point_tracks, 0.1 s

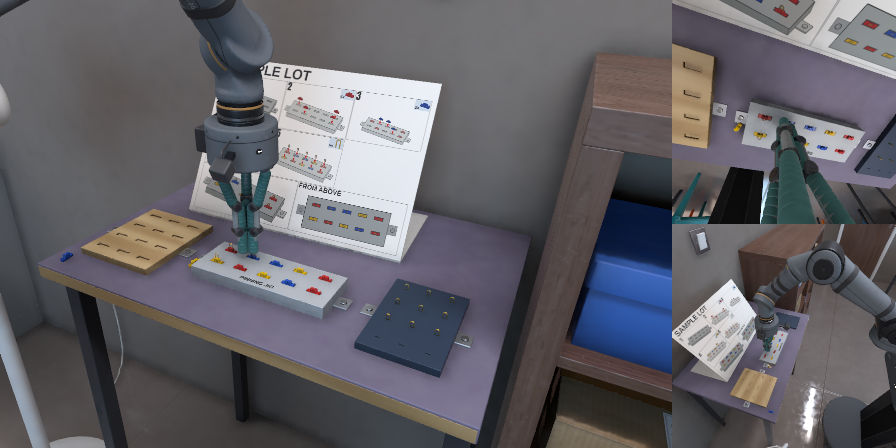R -136 32 788, -3 88 47, 82 -25 52, 2. Base. Camera 441, 4 -89 -46
0: (243.2, 171.7, 0.732)
1: (240.8, 245.3, 0.782)
2: (253.6, 241.6, 0.794)
base: (0.000, 0.000, 0.000)

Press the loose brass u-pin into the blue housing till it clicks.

0: (243.3, 175.6, 0.734)
1: (240.7, 248.8, 0.785)
2: (252.4, 245.4, 0.795)
